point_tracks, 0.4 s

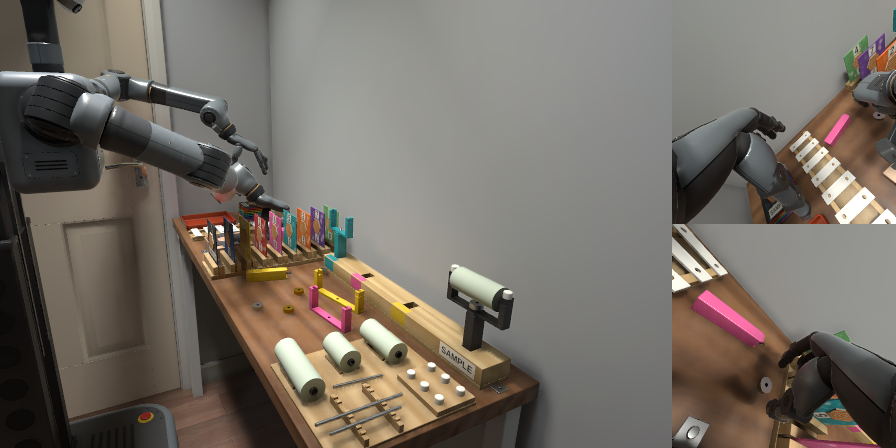R -181 31 1385, 14 99 5, 93 -15 34, 33, tips 17 13 124, 27 80 125, 6 44 75, -13 40 67. L -310 -185 1518, -2 96 29, -95 8 -30, 96, tips 17 13 122, 29 -106 123, 6 -107 125, -18 -107 121. Base. Camera 476, 2 -96 -29
0: (273.2, 195.6, 1.379)
1: (270.6, 234.0, 1.376)
2: (286.6, 231.5, 1.393)
3: (0.017, 0.013, 0.124)
4: (0.027, 0.080, 0.125)
5: (0.006, 0.044, 0.075)
6: (-0.013, 0.040, 0.067)
10: (245.2, 135.5, 1.483)
11: (229.8, 170.9, 1.500)
12: (263.3, 169.6, 1.535)
13: (0.017, 0.013, 0.122)
14: (0.029, -0.106, 0.123)
15: (0.006, -0.107, 0.125)
16: (-0.018, -0.107, 0.121)
base: (0.000, 0.000, 0.000)

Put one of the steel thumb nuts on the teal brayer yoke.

0: (273.1, 197.9, 1.382)
1: (271.7, 236.2, 1.380)
2: (285.8, 233.8, 1.396)
3: (0.017, 0.018, 0.124)
4: (0.027, 0.075, 0.125)
